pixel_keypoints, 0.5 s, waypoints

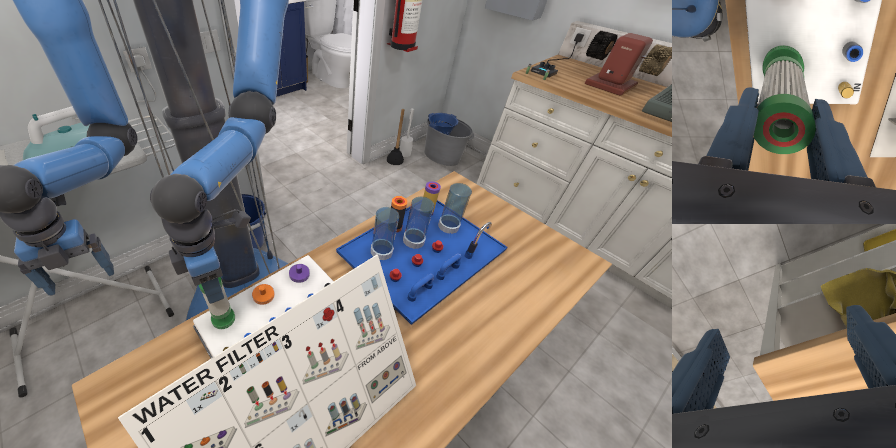R -514 106 710, -2 72 70, 88 -32 35, 94. L -243 122 692, -2 72 70, 47 62 -63, 40. Base. Camera 727, 2 -72 -70

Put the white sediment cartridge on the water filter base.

R212515500212593500276562500 L364542527382617527375587520 B500500500
